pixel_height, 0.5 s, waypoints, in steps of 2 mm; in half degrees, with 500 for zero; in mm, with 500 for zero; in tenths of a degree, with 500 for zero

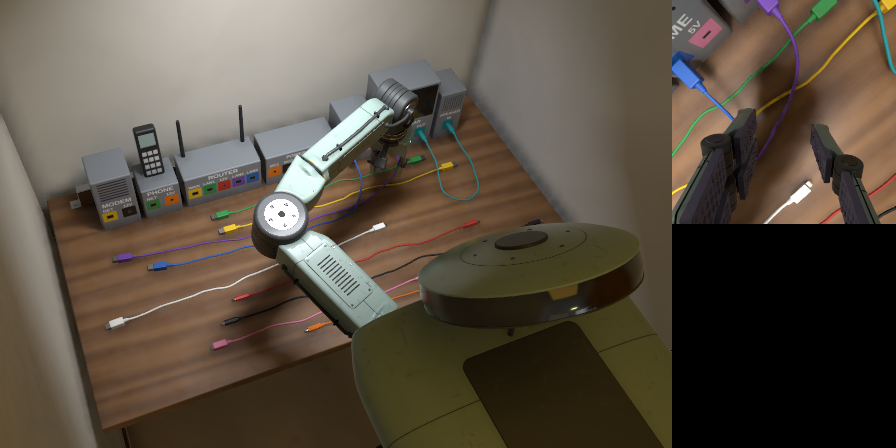R 184 1220 1109, 6 98 19, 94 1 -33, 44. Base. Camera 2123, 4 79 61, 100 -6 0

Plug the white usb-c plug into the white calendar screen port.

R378195447499564500500 B500500500
